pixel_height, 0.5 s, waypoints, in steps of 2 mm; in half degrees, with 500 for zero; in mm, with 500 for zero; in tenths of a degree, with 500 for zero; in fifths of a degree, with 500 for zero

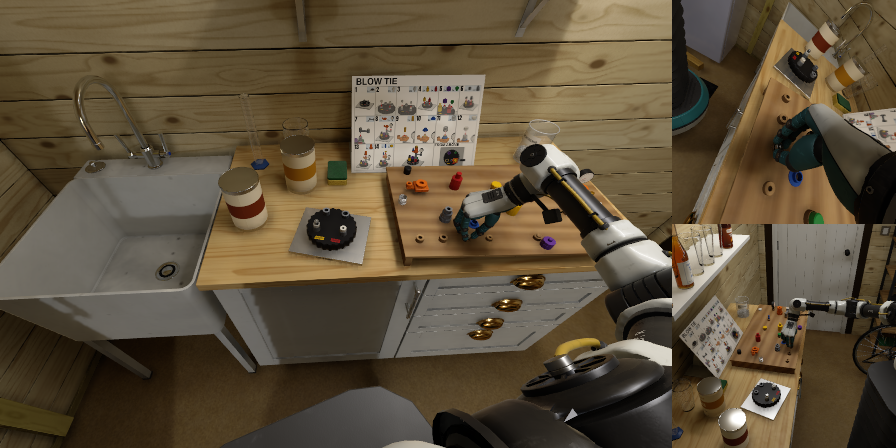R 333 574 479, 0 100 0, -99 0 16, 5, tips 15 34 125, 24 54 126, 6 55 126, -10 41 66, -21 39 60. Base. Head -21 48. Camera 1548, 0 75 67, 100 0 0

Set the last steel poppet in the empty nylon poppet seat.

R471227498500500500495t501507497i499497498m500495498r500500495l501500496 B500500500 E501500
